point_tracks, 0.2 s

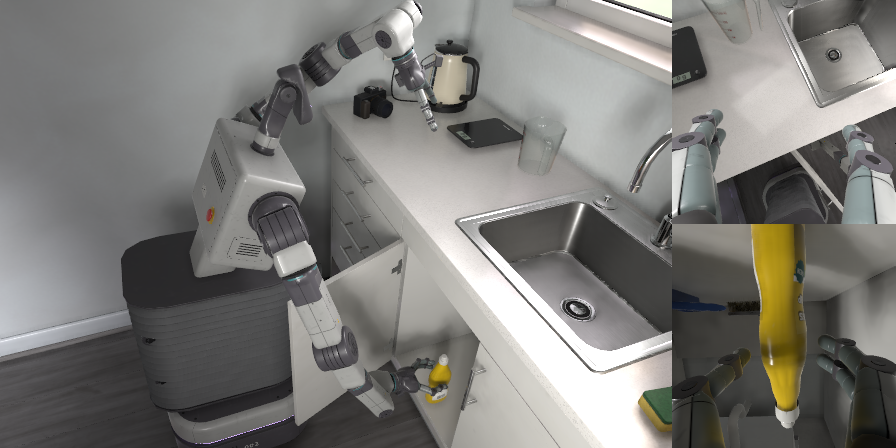R 338 509 1720, 92 -1 39, -33 -57 75, 74, tips 0 -46 145, 12 45 147, -12 45 146. L 248 -291 1335, 49 71 50, -8 61 -79, 126, tips 0 75 145, 12 -74 147, -12 -74 147. Camera 1736, 1 -80 -60
0: (404.6, 379.3, 1.673)
1: (442.4, 385.8, 1.685)
2: (428.9, 363.7, 1.756)
3: (0.000, -0.046, 0.145)
4: (0.012, 0.045, 0.147)
5: (-0.012, 0.045, 0.146)
10: (410.7, 71.8, 1.274)
11: (432.0, 124.2, 1.277)
12: (428.1, 99.4, 1.392)
13: (0.000, 0.075, 0.145)
14: (0.012, -0.074, 0.147)
15: (-0.012, -0.074, 0.147)

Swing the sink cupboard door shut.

0: (398.4, 376.6, 1.651)
1: (436.7, 383.1, 1.662)
2: (423.2, 360.7, 1.734)
3: (0.000, -0.047, 0.145)
4: (0.012, 0.046, 0.147)
10: (410.5, 71.7, 1.273)
11: (431.8, 124.1, 1.277)
12: (428.0, 99.3, 1.391)
